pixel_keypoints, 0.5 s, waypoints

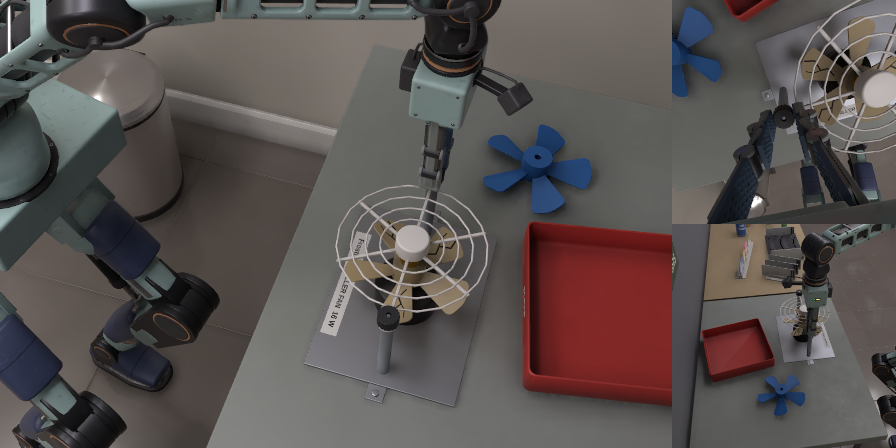R 121 -72 1117, -1 58 81, -34 76 -55, 24. Base. Camera 1018, 0 -58 -82

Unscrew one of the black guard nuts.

R609305497600383501596434494 B500500500
